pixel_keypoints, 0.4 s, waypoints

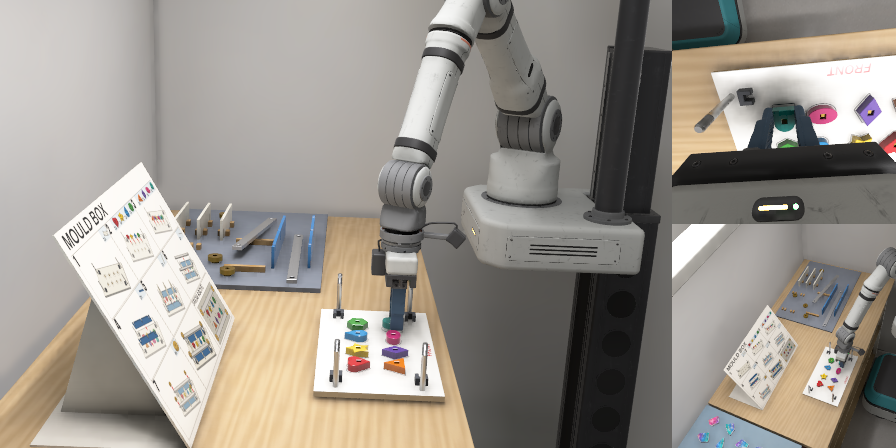R 98 154 1365, -4 96 27, -2 26 -96, 25. Base. Camera 537, 4 -96 -27

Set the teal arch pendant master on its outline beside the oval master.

R563539501558641492558648510 B500500500
